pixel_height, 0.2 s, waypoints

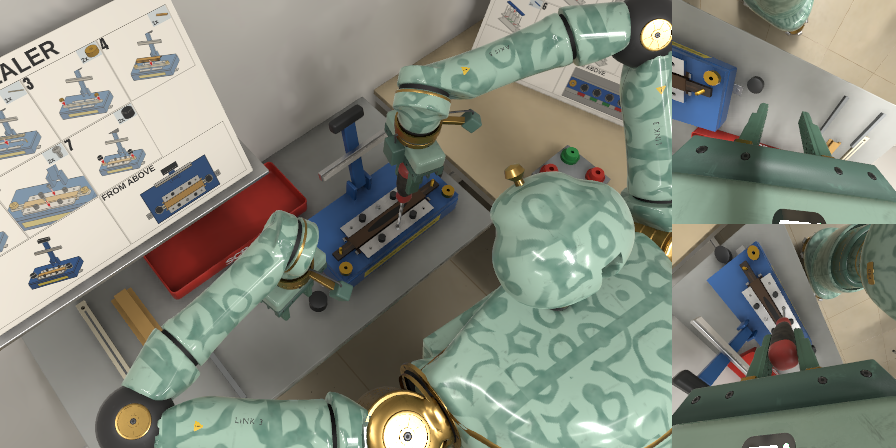R 124 864 572, 0 100 -1, 39 -1 -92, 29. L -62 954 388, 0 100 0, -64 0 -77, 44. Base. Camera 1096, 1 87 49, 100 -1 0

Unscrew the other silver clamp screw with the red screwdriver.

R406178228500510500472 L294300142 B500500500
